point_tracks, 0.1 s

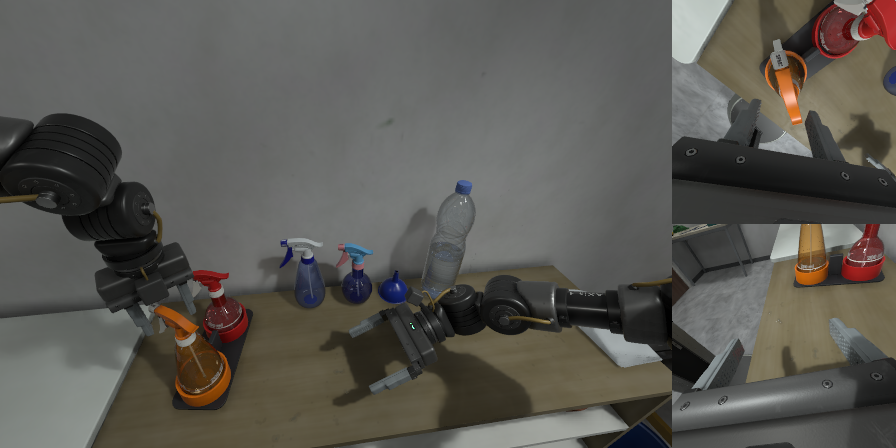R 56 256 555, -90 45 0, -27 -55 79, 106. L -280 155 484, 1 82 57, 78 -36 51, 56. Camera 630, 0 -83 -56
0: (420.2, 328.5, 0.555)
1: (377.1, 389.3, 0.505)
2: (353.7, 328.7, 0.605)
10: (139.7, 262.0, 0.416)
11: (191.7, 303.8, 0.504)
12: (143.1, 327.6, 0.465)

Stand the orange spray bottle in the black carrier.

0: (420.0, 328.7, 0.555)
1: (376.9, 389.5, 0.505)
2: (353.6, 328.9, 0.605)
10: (120.1, 256.8, 0.382)
11: (179.3, 302.9, 0.469)
12: (125.7, 328.4, 0.431)
